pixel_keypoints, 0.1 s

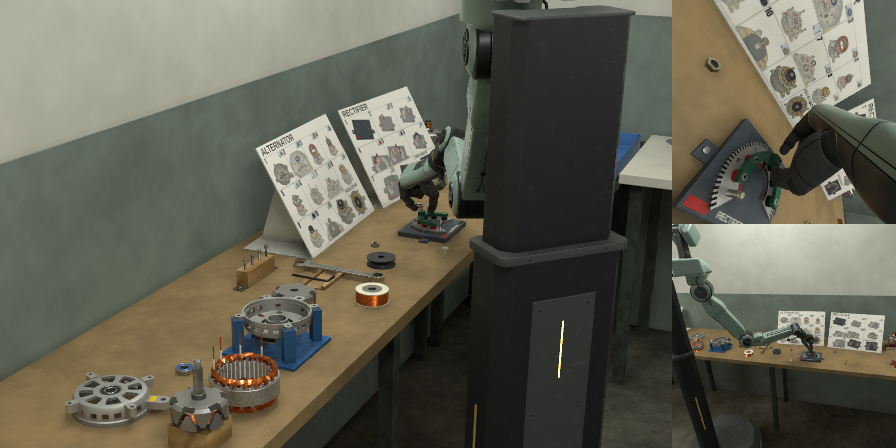R 227 -45 2721, 22 70 68, -88 -16 45, 14, tips 20 33 149, 21 79 150, 8 52 89, -13 48 79. Base. Camera 884, 0 -95 -32

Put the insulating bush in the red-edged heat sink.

R578415496590470495582468494t500500500i500500500m500500500r500500500 B500500500
